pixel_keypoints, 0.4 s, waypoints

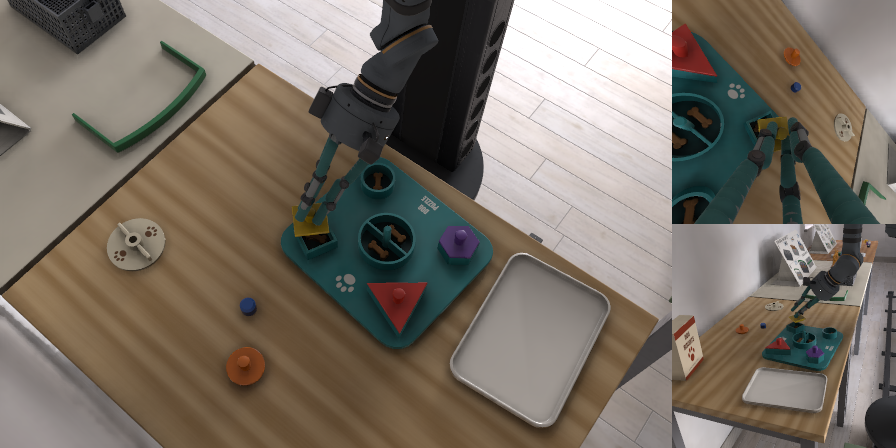R -41 -20 1037, -45 79 42, -52 15 -84, 21. Camera 996, -2 -47 -88

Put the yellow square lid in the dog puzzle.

R500382503478487489474491505
